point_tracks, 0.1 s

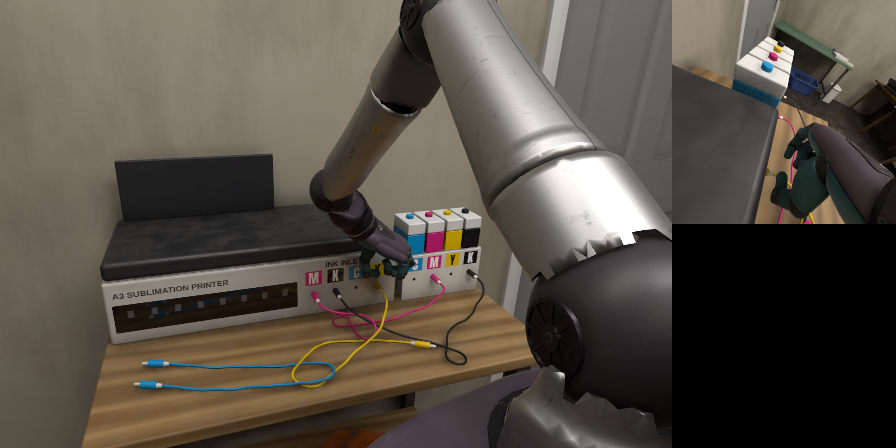R 97 108 895, -3 86 51, 99 -3 11, 10, tips 17 29 106, 17 65 108, 7 43 72, -10 41 62, -22 40 56. Base. Camera 1296, 2 -94 -35
0: (389.9, 225.9, 0.833)
1: (376.7, 278.0, 0.893)
2: (391.6, 277.3, 0.896)
3: (0.017, 0.029, 0.106)
4: (0.017, 0.065, 0.108)
5: (0.007, 0.043, 0.072)
6: (-0.010, 0.041, 0.062)
7: (-0.022, 0.040, 0.056)
base: (0.000, 0.000, 0.000)

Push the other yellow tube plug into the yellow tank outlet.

0: (390.4, 228.1, 0.822)
1: (379.1, 280.0, 0.885)
2: (394.6, 280.8, 0.882)
5: (0.007, 0.044, 0.074)
6: (-0.010, 0.040, 0.065)
7: (-0.021, 0.039, 0.059)
